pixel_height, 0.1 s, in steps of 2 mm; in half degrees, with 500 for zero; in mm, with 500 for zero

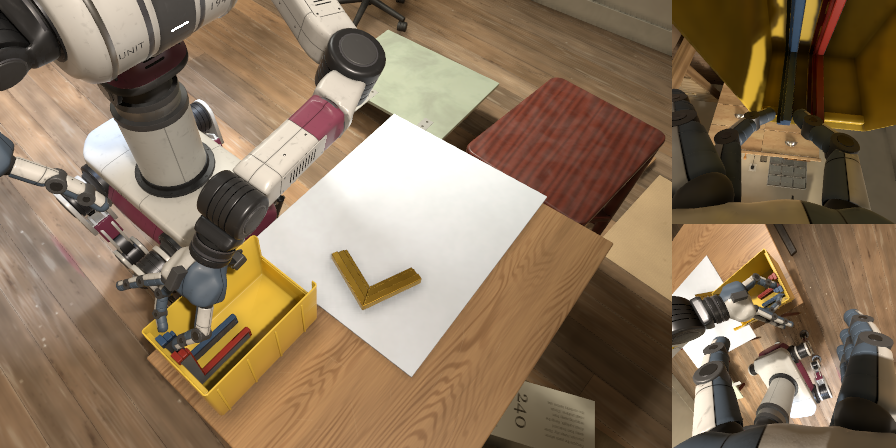R -350 475 329, 30 95 -13, -89 23 -40, 126, tips 0 -75 145, 23 74 147, 0 74 147, -23 74 147. L -249 698 297, -48 76 -44, 72 5 -69, 20, tips 0 20 145, 23 -102 130, 0 -18 147, -23 -103 129. Camera 1485, 0 82 58, 100 0 0

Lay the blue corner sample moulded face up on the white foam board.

R038229505 L171330394500500500490t500495500i500499499m500505500r500500500
